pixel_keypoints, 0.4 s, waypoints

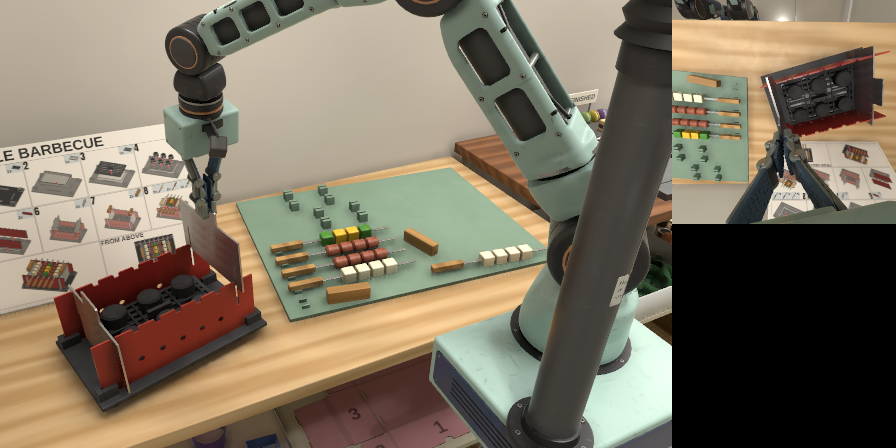R -216 -31 989, -11 76 64, -75 36 -55, 2. Base. Camera 1575, 1 -85 -53

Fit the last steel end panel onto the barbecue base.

R370408519377493516368499519 B500500500
